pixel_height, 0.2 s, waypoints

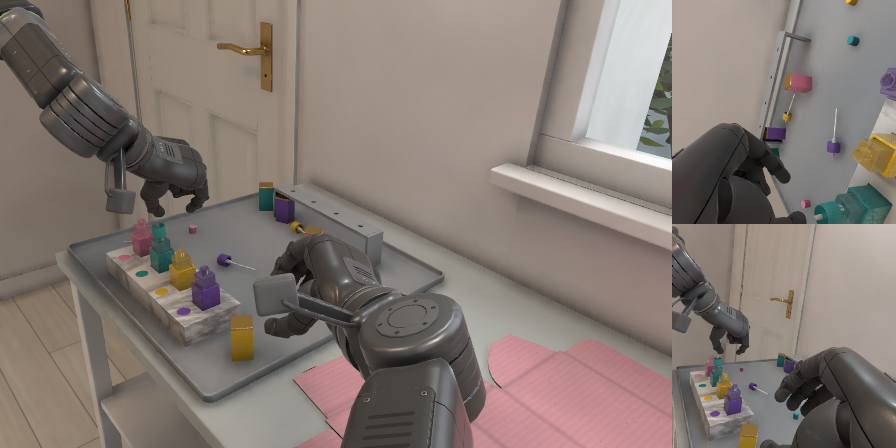R -40 313 460, -54 70 47, 10 -50 86, 36, tips 15 21 124, 21 72 125, 4 72 125, -12 73 122, -28 75 109. L -217 350 738, -24 83 50, -90 0 -45, 17, tips 15 -25 124, 15 -70 126, 6 -43 74, -10 -40 66, -22 -39 60. Base. Camera 472, 2 44 90, 100 -5 0

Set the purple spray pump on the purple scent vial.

R279299158500501500501t500500500i500500500m500499499r500500500l500500500 L181207118485489492500t500500500i500500500m500500500r500499499l500500500 B500500500
